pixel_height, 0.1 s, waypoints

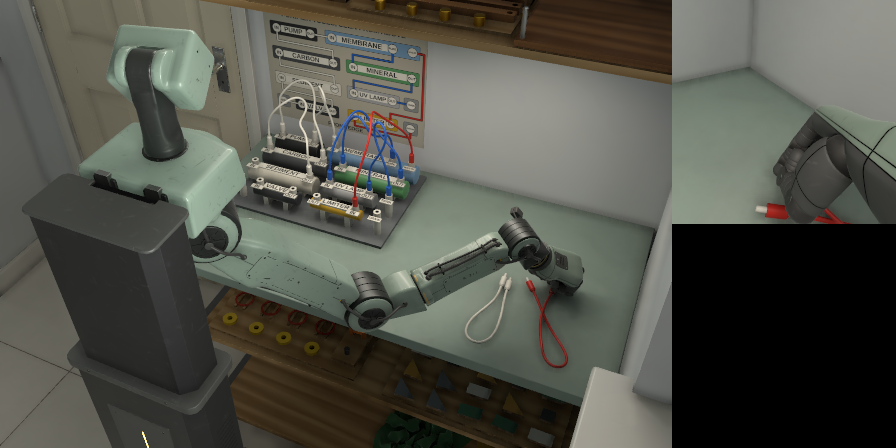R 450 1233 1216, -3 94 35, 100 6 -7, 0, tips 27 53 96, 23 57 149, 8 52 90, -13 48 79. Base. Camera 1249, -3 65 76, 100 4 0

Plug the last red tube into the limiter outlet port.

R547274040500500499500t501501500i500500500m500500501r500500500 B500500501
